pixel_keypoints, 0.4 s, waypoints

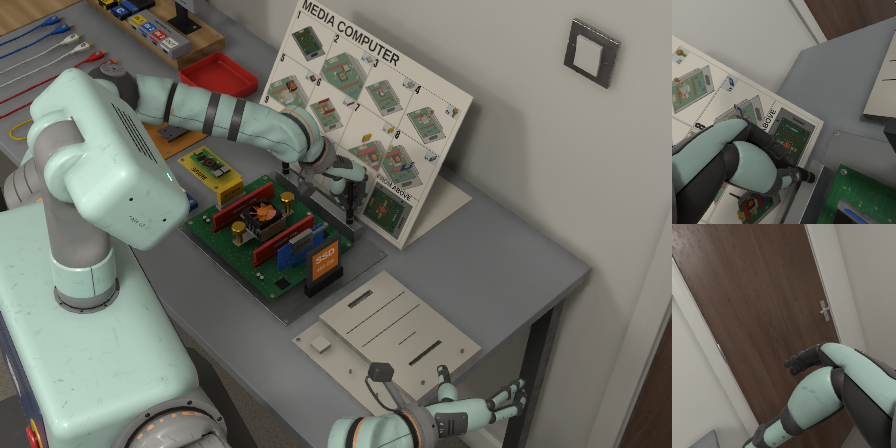R 183 197 1270, 34 -39 86, 94 16 -30, 81, tips 13 -10 103, 18 89 104, 3 90 105. L 21 -35 1735, -2 69 72, -95 22 -24, 0, tips 14 -36 103, 17 -50 106, 3 -42 104. Base. Camera 1306, 1 -69 -72

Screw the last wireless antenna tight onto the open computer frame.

R620810500604718500682743500 L513390501506464504516469498t499492497i500511496m501500500 B500500500
